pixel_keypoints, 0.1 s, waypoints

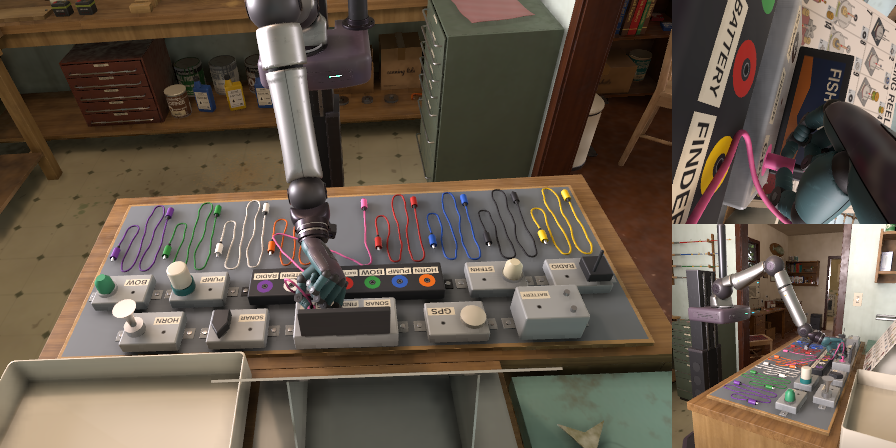R -48 167 914, -43 89 -13, 81 33 -48, 2, tips 16 35 106, 18 58 109, 6 45 64, -10 43 57, -22 41 52. Base. Camera 1708, -6 -73 -68

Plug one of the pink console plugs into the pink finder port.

R507526504471606511489621499t499481504i497522501m500499510r500497507l501498507 B499500500
